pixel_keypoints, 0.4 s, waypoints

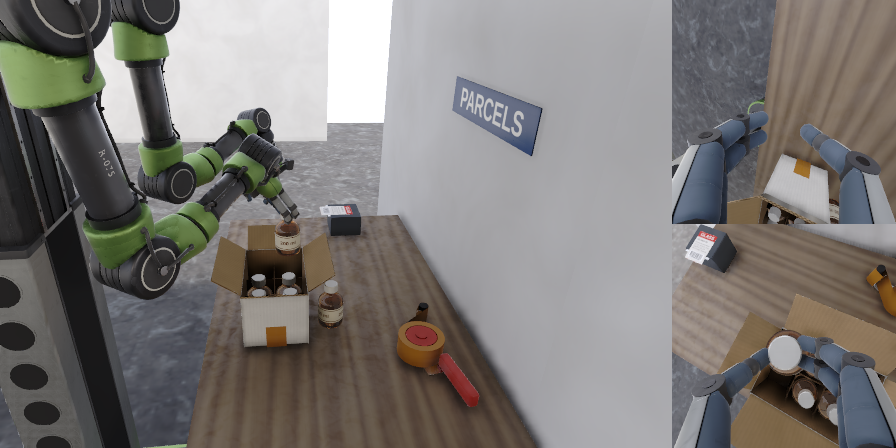R -130 -27 1149, 34 64 69, 62 40 -67, 25, tips 0 -21 144, 12 22 147, -12 21 146. L -241 -82 1400, -32 88 34, 92 20 33, 35, tips 0 27 146, 12 -25 146, -12 -26 146. Base. Camera 744, 3 -90 -43

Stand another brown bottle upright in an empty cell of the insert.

R427487535445527528451535537t500520492i500482494m500484494 L432406500429461499415456501t500500500i500500500m500500500 B500500500
